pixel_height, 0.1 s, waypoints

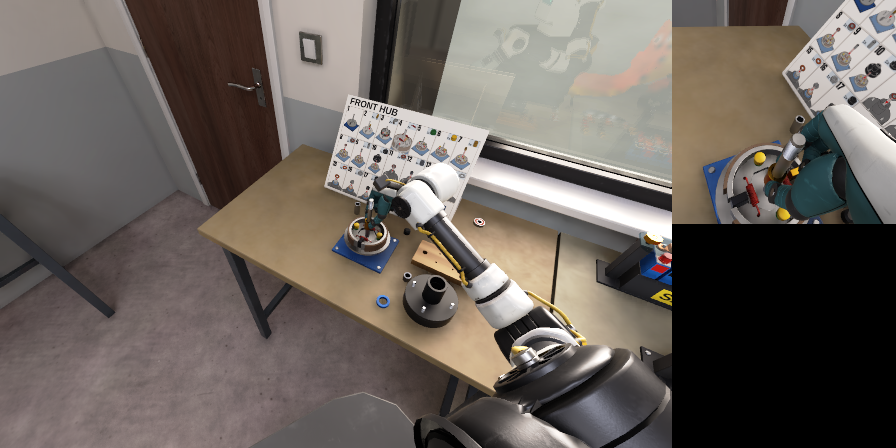R 89 544 528, -34 94 -9, -23 1 97, 7, tips 15 31 125, 15 62 125, 7 44 69, -9 41 61, -21 40 56. Base. Head -27 46. Camera 653, 0 73 69, 100 0 0

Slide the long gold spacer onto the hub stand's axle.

R368226079501500499493t500504499i500496499m500500501r500499501l500500500 B500500500 E499500
